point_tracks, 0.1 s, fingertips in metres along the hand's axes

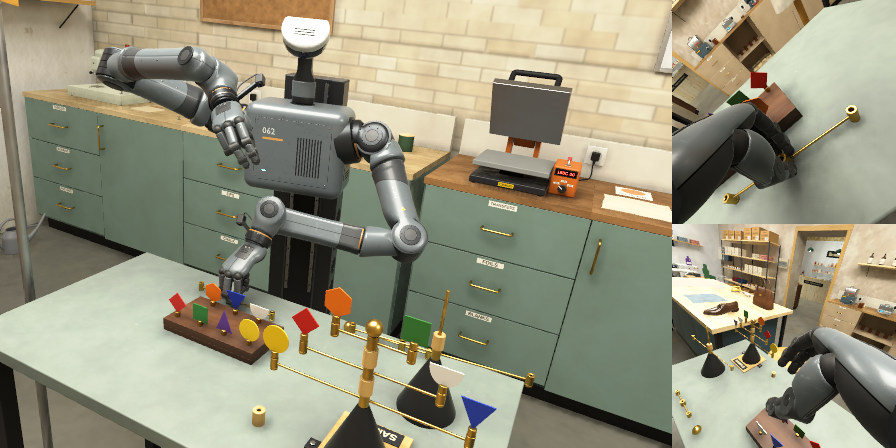R -174 -136 1085, 40 91 14, -3 16 -99, 46, tips 17 16 123, 26 78 124, 6 78 124, -13 40 67. L -245 175 1254, -10 93 34, 51 -25 82, 9, tips 16 -32 124, 24 -56 125, 6 -58 125, -13 -40 67. Camera 645, 10 -93 -35
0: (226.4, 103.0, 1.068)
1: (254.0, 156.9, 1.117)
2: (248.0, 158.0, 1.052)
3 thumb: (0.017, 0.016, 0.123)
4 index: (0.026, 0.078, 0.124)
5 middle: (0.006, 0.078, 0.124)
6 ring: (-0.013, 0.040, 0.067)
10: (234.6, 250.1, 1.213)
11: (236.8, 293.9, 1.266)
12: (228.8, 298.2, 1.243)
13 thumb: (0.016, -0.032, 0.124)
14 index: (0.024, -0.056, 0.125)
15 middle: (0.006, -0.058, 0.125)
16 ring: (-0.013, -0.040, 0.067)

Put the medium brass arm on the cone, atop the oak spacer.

3 thumb: (0.017, 0.015, 0.123)
6 ring: (-0.013, 0.040, 0.066)
10: (234.5, 250.1, 1.213)
11: (235.6, 294.5, 1.263)
12: (230.0, 297.5, 1.246)
13 thumb: (0.017, -0.042, 0.122)
14 index: (0.024, -0.052, 0.124)
15 middle: (0.006, -0.058, 0.124)
16 ring: (-0.013, -0.040, 0.064)
